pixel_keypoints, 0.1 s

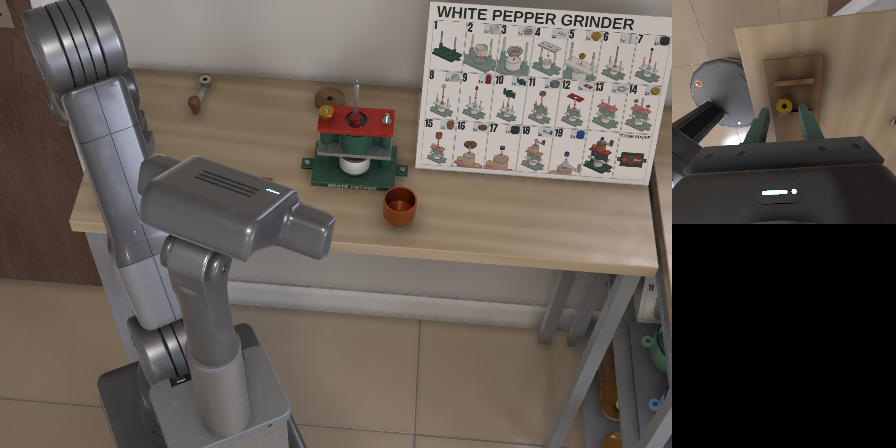R -348 -77 1689, -1 60 80, 9 -80 60, 42. Base. Camera 1372, 1 -59 -80

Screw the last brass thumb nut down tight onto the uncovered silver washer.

R288365501297454502303413501
